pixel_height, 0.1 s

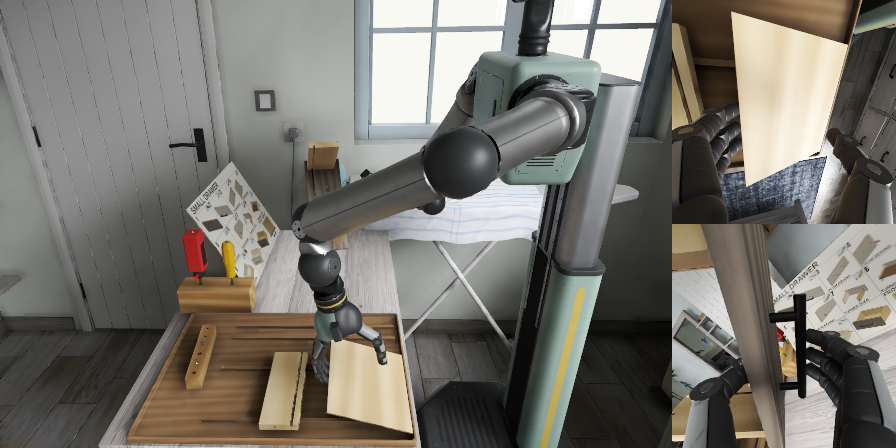R -26 497 1193, -99 4 -15, -9 60 79, 47, tips 0 -34 145, 23 31 146, 0 31 146, -23 31 147. L 21 637 707, 25 97 -1, 97 -25 -3, 100, tips 0 60 145, 23 -58 146, 0 -58 146, -23 -58 146. Base. Camera 725, -1 42 91, 100 2 0

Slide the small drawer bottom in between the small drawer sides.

R329204229499500500485t500537486i500480495m500479494r500479495 L357356104500500499497t500500500i500503500m500503500r500502500 B500500500
